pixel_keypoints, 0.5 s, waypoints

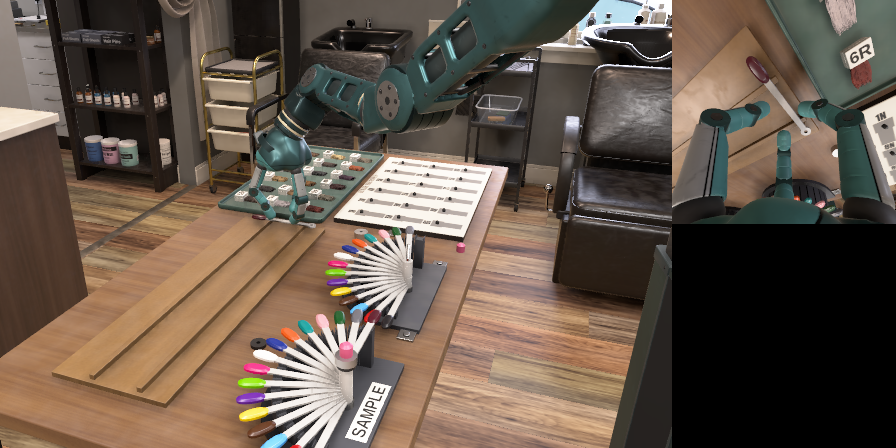R -93 -24 1155, 0 91 42, 100 -3 7, 39, tips 0 -28 152, 24 14 152, -24 14 152. Base. Camera 1401, 0 -91 -42

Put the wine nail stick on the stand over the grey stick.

R447404508440494508459493507t500512500i490494500m510494500 B500500500
